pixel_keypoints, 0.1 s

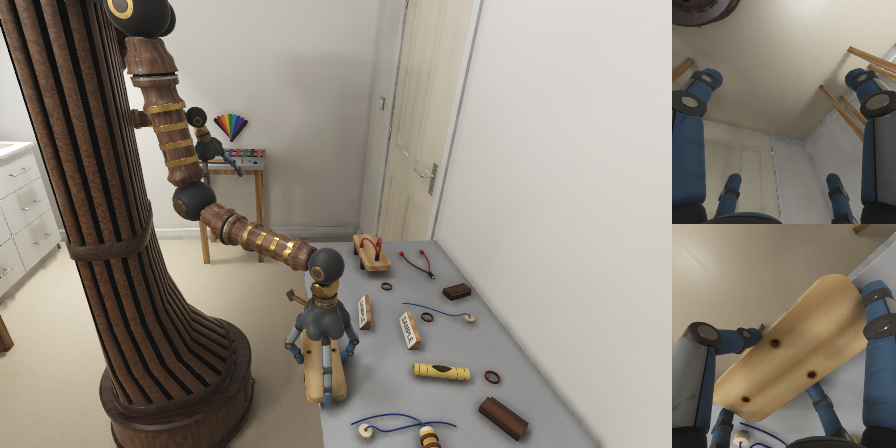R -38 345 928, -6 89 45, 99 -1 15, 89, tips 0 -52 179, 126 0 172, 0 56 179, -127 0 171. L -549 -237 1650, 7 70 71, -99 -5 14, 195, tips 0 110 179, 110 0 179, 0 -110 179, -110 0 179. Base. Camera 757, 6 -89 -45

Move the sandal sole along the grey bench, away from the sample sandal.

R487645500467699502502696499t500516495i496500503m499475493r508500504 L373390500m500500500 B500500500
